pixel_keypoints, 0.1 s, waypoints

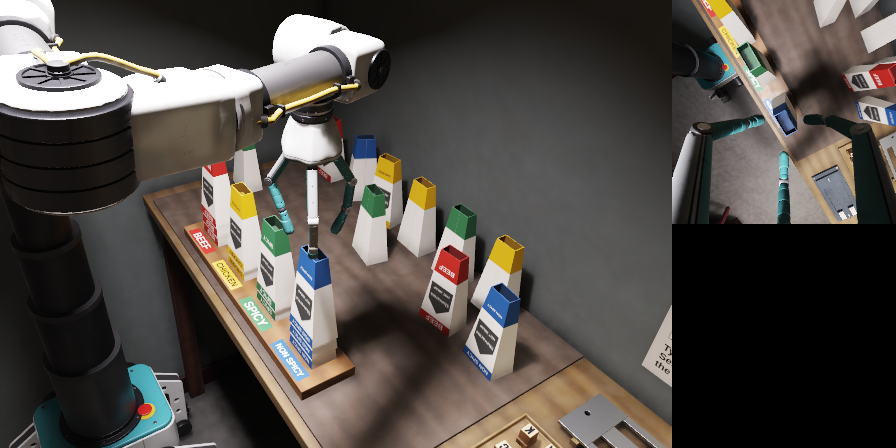R -36 18 889, -2 80 59, 89 28 -35, 68, tips 0 -40 200, 35 20 200, -35 20 200. Base. Camera 1616, 3 -82 -58

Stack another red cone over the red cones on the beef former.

R515404524486489522539515521t500500500i500500500m500500500 B500500500
